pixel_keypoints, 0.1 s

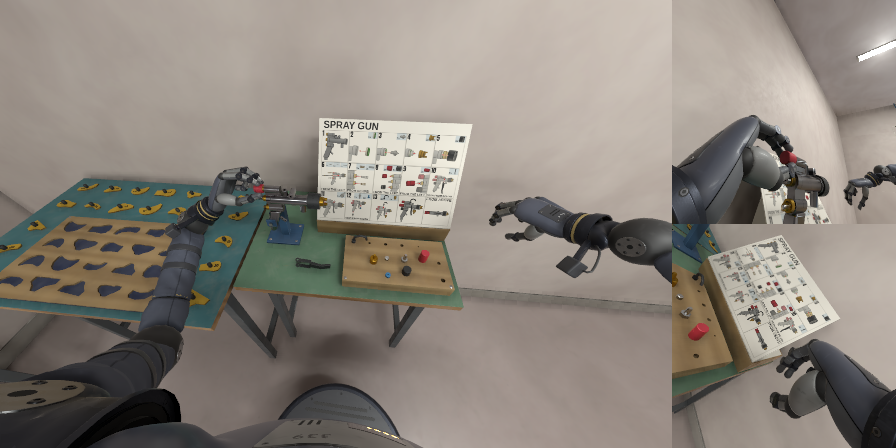R 419 10 560, 4 31 95, -51 -81 28, 30, tips 15 24 125, 24 69 126, 6 69 125, -10 40 66, -22 39 59. L -192 -86 544, 100 5 -7, -2 93 36, 14, tips 17 -32 124, 24 -61 125, 7 -61 126, -10 -41 57, -22 -41 52. Base. Camera 1394, 0 -67 -74

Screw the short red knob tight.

R706478500674519498657491502t500500500i499501500m500500500r500500500l500500500 L374443501421458503419433498t500502500i500497500m500497500r501500500l501501501 B500500500
